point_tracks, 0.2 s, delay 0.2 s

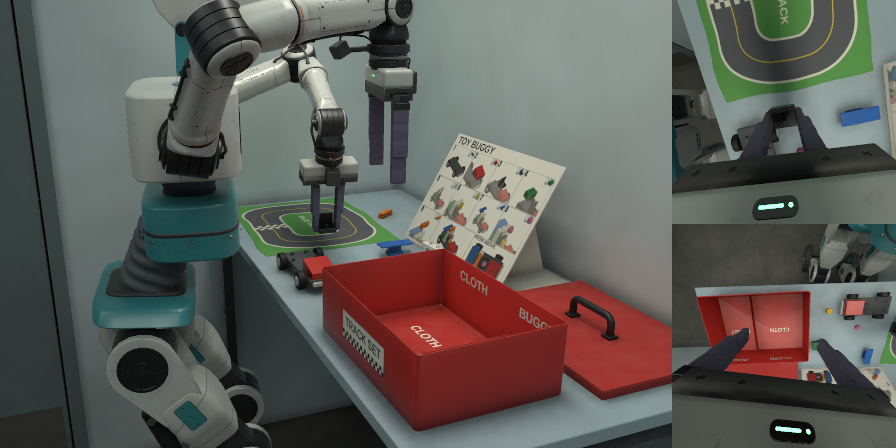R 86 -97 1191, 1 95 30, -19 -30 94, 128. L -24 1 1685, -5 88 48, 96 -9 26, 41. Base. Camera 1375, -1 -95 -30
0: (386.7, 93.9, 1.154)
1: (397.7, 175.7, 1.122)
2: (374.8, 156.3, 1.260)
10: (327.2, 178.0, 1.628)
11: (337.4, 222.3, 1.693)
12: (312.7, 224.7, 1.677)
base: (0.000, 0.000, 0.000)

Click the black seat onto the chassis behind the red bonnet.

10: (317.0, 188.2, 1.540)
11: (325.1, 234.9, 1.604)
12: (303.7, 237.6, 1.587)
